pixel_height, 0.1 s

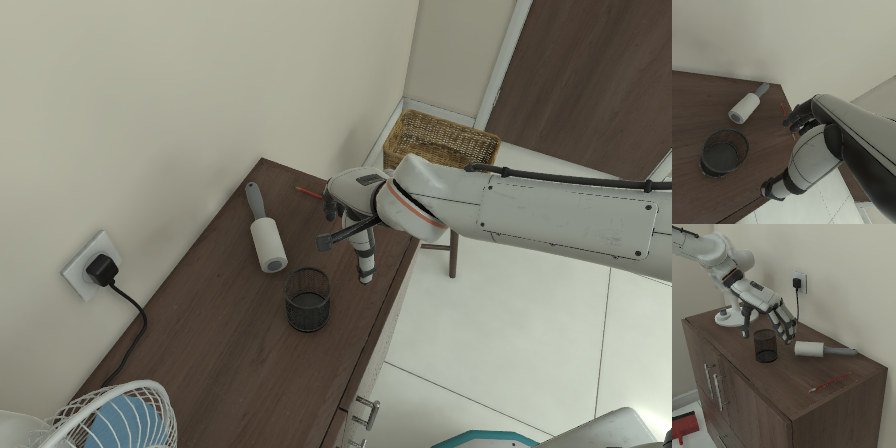R 45 653 459, 0 100 0, -35 0 93, 118, tips 21 -3 177, 30 136 178, 6 136 178, -18 137 173, -39 135 152. Camera 797, 3 80 60, 100 -3 0

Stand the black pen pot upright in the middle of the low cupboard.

R345245139500498500499t500500500i500500500m500501500r500500500l499503499
